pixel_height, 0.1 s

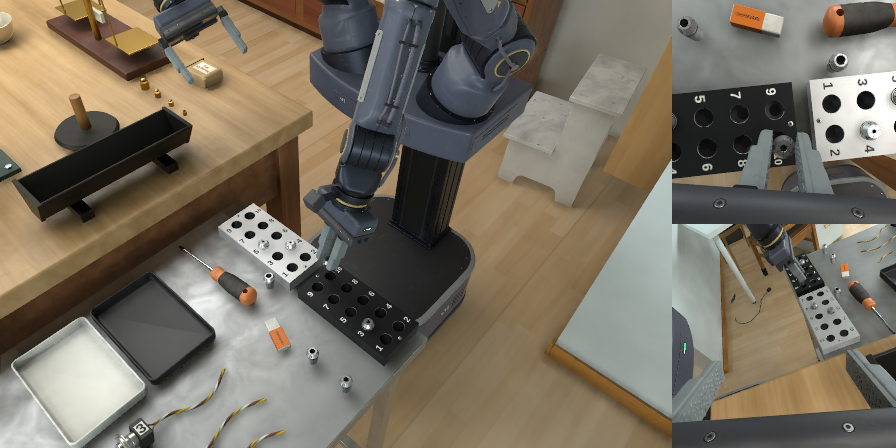R -216 523 915, 59 56 -58, -78 22 -58, 110. L 5 714 592, -26 95 -20, -60 0 80, 20. Camera 787, 2 73 69, 100 -3 0

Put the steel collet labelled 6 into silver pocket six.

R214060263500500500500 L312239091500509500494
